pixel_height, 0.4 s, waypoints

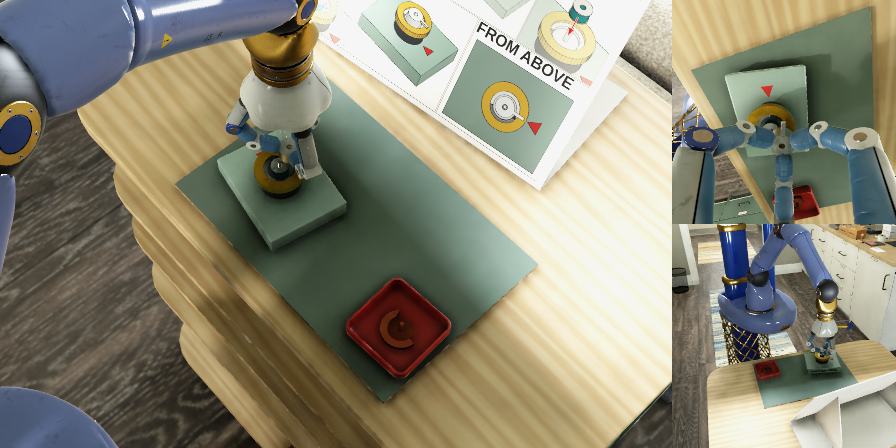R -53 850 571, 1 100 1, 100 -1 -9, 18, tips 0 -19 132, 14 8 132, -15 8 132. Base. Camera 933, 0 87 49, 100 0 0

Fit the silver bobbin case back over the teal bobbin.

R277155081499484501485t500514491i482490486m518490485
